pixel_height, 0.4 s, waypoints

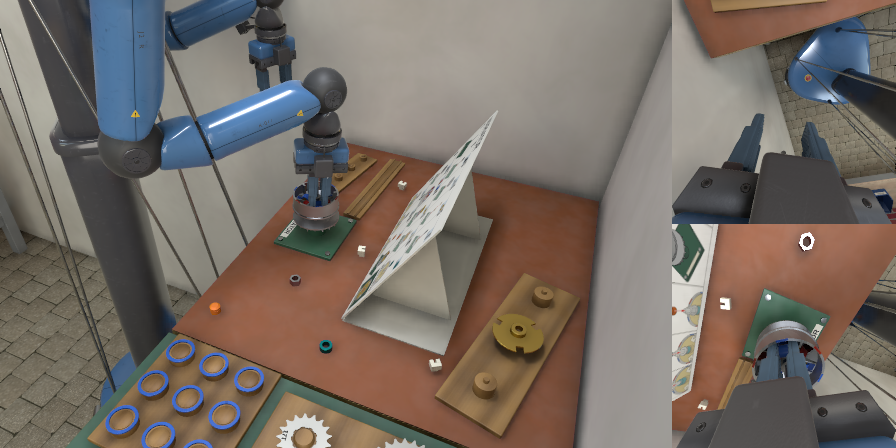R -27 602 841, -6 100 -1, -99 -6 -16, 12. L -134 529 1167, 2 100 0, -76 1 -65, 49. Base. Camera 704, 1 62 79, 100 -1 0

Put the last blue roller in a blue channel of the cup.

R317199102500500500503 L275091175 B500500500
